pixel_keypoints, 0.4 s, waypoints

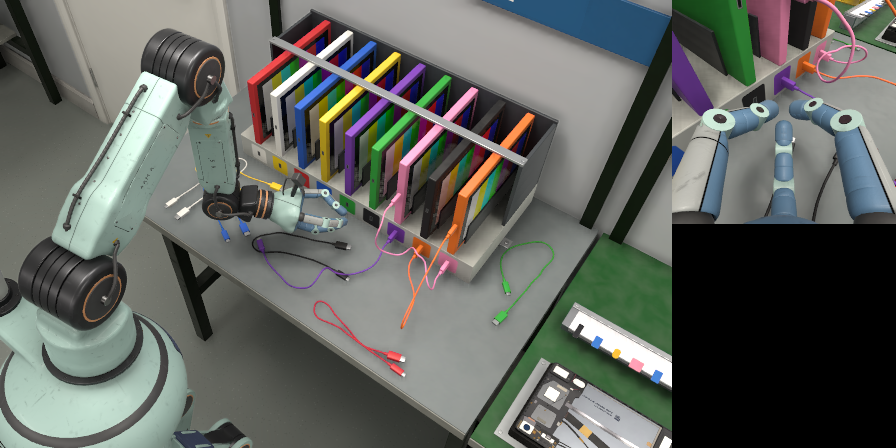R 7 -11 1427, 95 18 26, -12 97 -22, 13, tips 0 -14 147, 13 7 147, -12 7 147. Base. Camera 1205, -1 -62 -79

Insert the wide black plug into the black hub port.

R446465502501482499494507508t500500500i500500500m500500500
